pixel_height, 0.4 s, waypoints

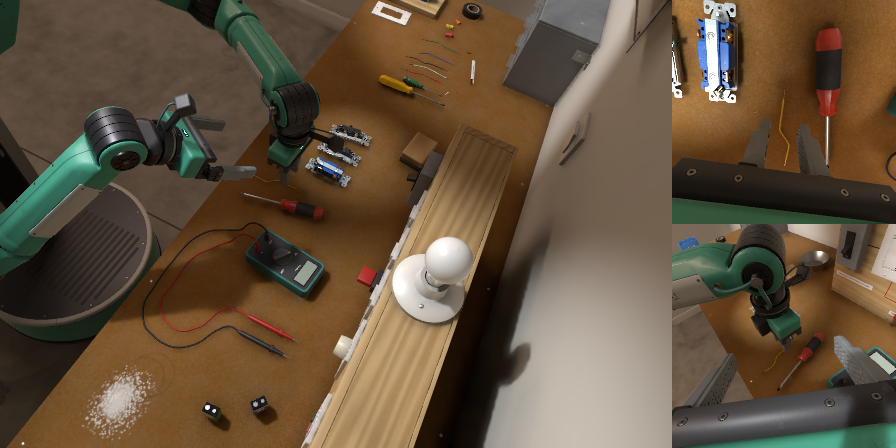R -93 667 551, 72 53 46, 54 -1 -84, 110. L 13 839 639, 0 100 1, -48 1 -88, 30. Camera 895, 12 85 52, 99 -14 0

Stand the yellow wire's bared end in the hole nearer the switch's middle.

R231147228 L289175043500498500491
